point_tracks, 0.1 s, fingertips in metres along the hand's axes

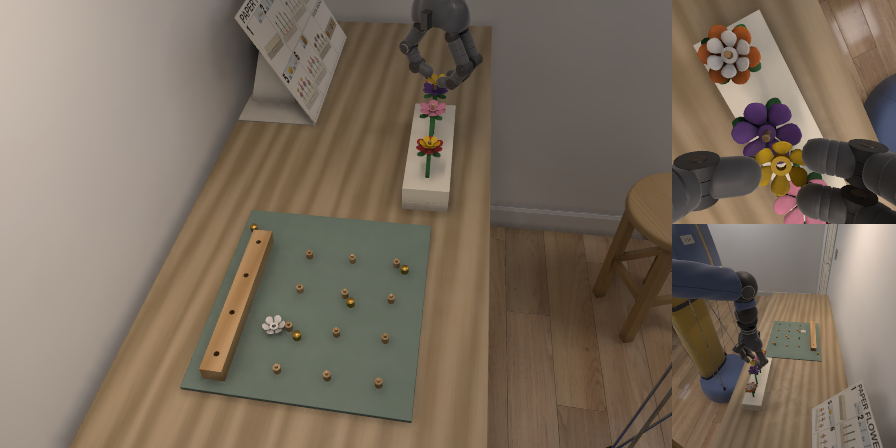R 198 -279 1132, 10 72 69, 75 41 -53, 23, tips 0 -25 159, 15 20 160, -15 19 160. Base. Camera 817, -6 -70 -71
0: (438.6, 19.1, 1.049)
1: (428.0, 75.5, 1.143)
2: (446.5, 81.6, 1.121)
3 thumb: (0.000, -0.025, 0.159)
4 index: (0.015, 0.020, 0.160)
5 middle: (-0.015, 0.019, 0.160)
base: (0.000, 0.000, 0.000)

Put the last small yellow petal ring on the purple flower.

0: (438.4, 18.8, 1.051)
1: (431.1, 76.1, 1.141)
2: (443.1, 80.0, 1.127)
3 thumb: (0.000, -0.023, 0.158)
4 index: (0.015, 0.018, 0.159)
5 middle: (-0.015, 0.017, 0.159)
